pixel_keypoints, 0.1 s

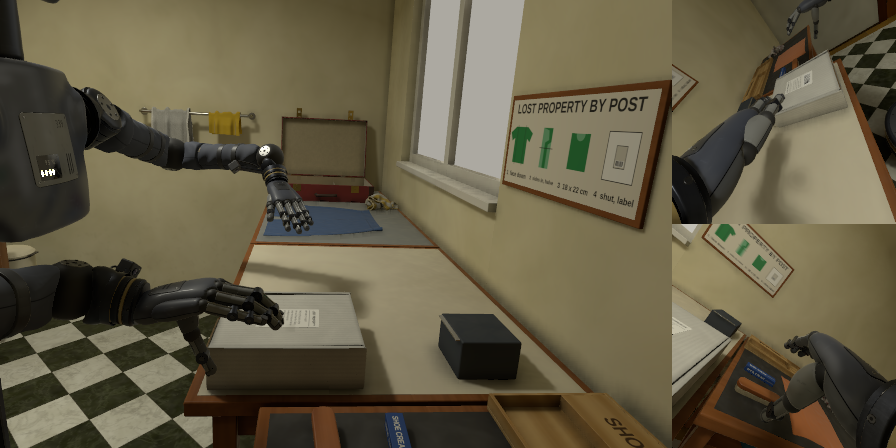R -127 157 587, 63 74 21, 77 -63 -10, 96, tips 15 -12 123, 21 106 124, 4 107 125, -13 107 122, -28 104 102. L -140 25 1082, 1 100 9, -44 -8 89, 29, tips 56 -104 74, 27 -143 97, 4 -154 102, -18 -145 98, -39 -120 89. Base. Camera 442, 5 -97 -23

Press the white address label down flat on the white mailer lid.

R343577500t499499500i500500500m500500499r500499500l500500500 L442439512440510513447512514i500500500m500500500r500500500l499498497 B500500500
